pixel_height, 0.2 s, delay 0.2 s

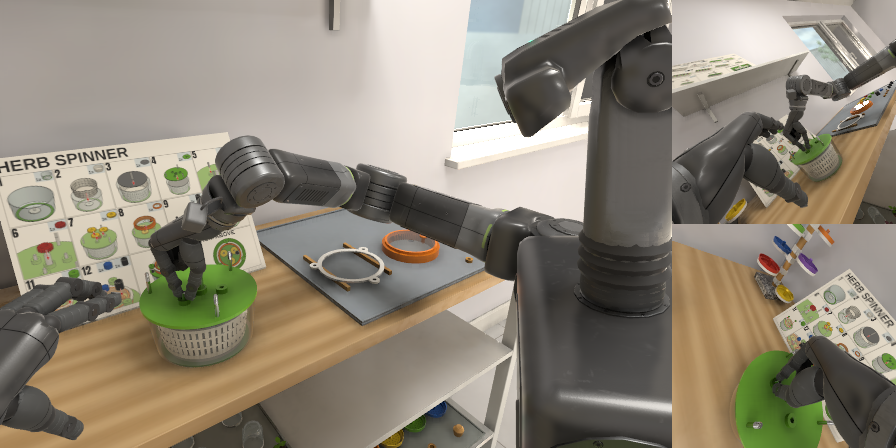R -222 354 553, -6 100 2, -96 -6 26, 0, tips 15 33 125, 17 51 125, 6 45 63, -10 43 56, -22 42 51. L -226 287 322, 12 64 76, -10 77 -63, 96, tips 15 12 123, 21 -106 124, 4 -106 125, -13 -107 122, -28 -104 102. Base. Camera 467, 1 40 92, 100 -2 0

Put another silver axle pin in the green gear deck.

R180286118500500500514t500491499i498516500m500499505r500499502l501498503 L088360181 B500500500
